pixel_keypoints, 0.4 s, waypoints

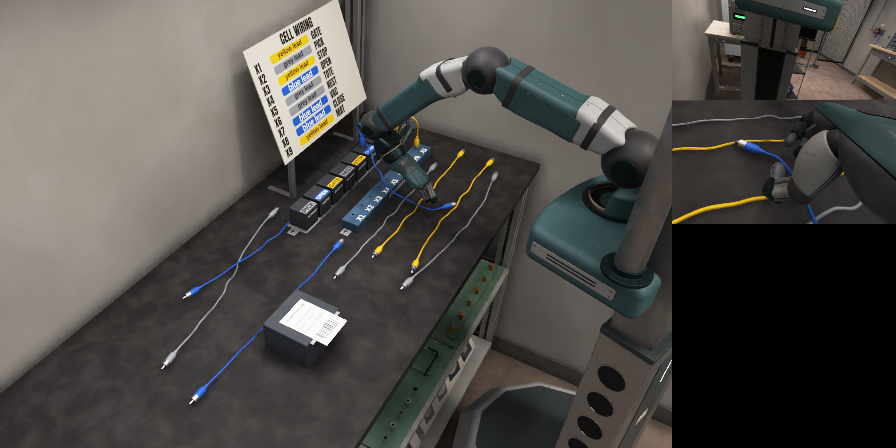R 244 -73 1645, 44 58 68, 35 59 -73, 16, tips 18 25 106, 17 69 108, 6 44 74. Base. Camera 1027, 0 -77 -63

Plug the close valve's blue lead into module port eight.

R583417495595454497602467493t500500501i500500500m500500500 B500500500
